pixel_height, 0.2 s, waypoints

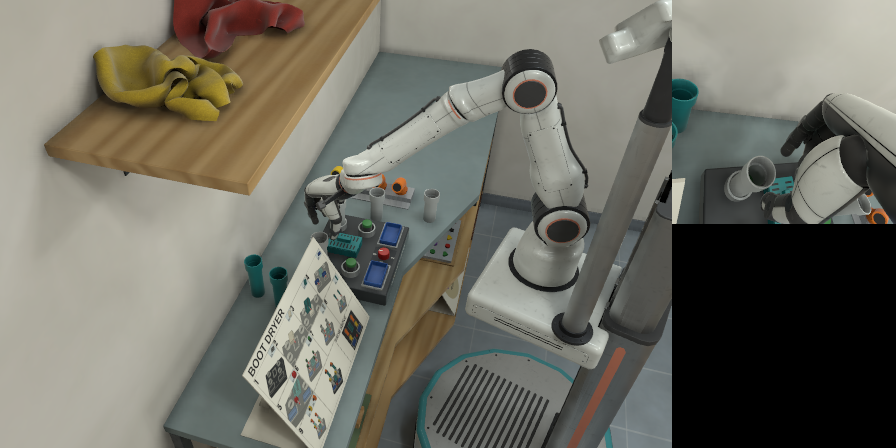R -55 1094 1193, -1 100 0, -61 0 79, 36, tips 21 27 176, 21 107 178, 9 61 105, -14 58 90, -31 57 82. Base. Camera 1283, -1 67 74, 100 2 0

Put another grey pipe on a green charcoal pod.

R337217195500520499503t500497500i500502500m499500500r500500503l501500501 B500500500
